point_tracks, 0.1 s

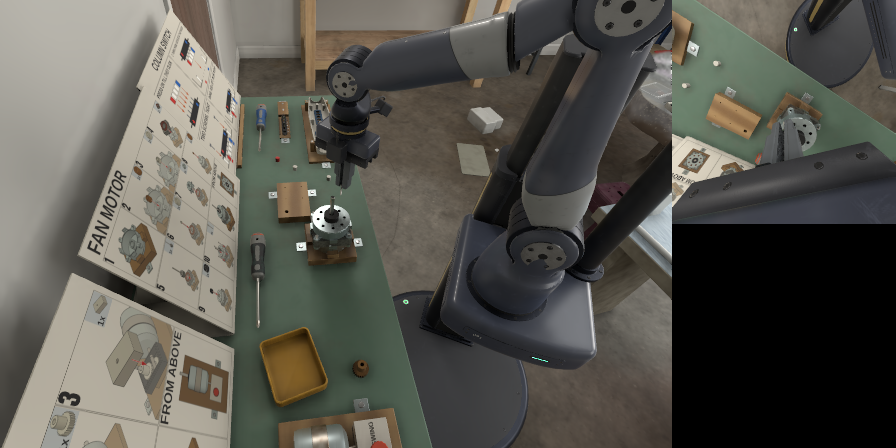R 15 -88 752, -5 66 75, 83 45 -34, 5. Base. Camera 652, 5 -66 -75
0: (347.2, 129.1, 0.662)
1: (337.4, 176.9, 0.756)
2: (347.7, 182.0, 0.748)
base: (0.000, 0.000, 0.000)

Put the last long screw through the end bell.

0: (351.2, 136.9, 0.666)
1: (342.4, 184.2, 0.759)
2: (350.6, 188.6, 0.752)
